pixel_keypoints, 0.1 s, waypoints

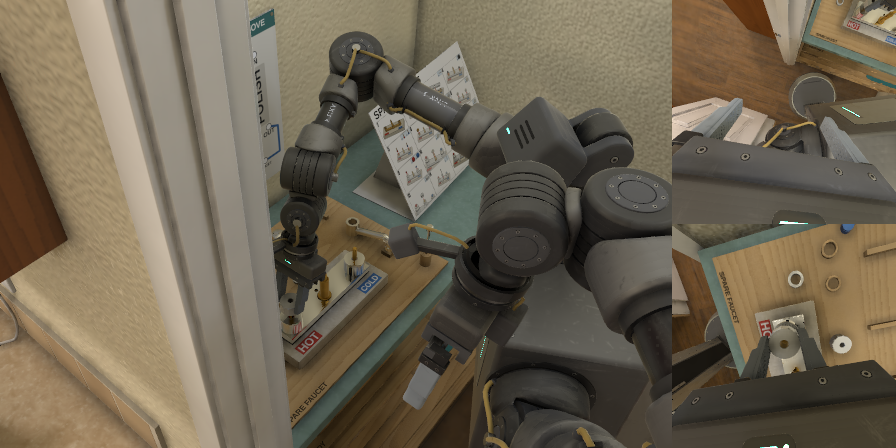R -90 150 1274, -16 84 52, -78 -43 46, 39. L 112 139 686, -20 69 69, 55 -51 66, 110. Base. Camera 1129, 0 -72 -69

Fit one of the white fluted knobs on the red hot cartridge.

R461544505464627506444609503 L646588500632640500577759500 B500500500
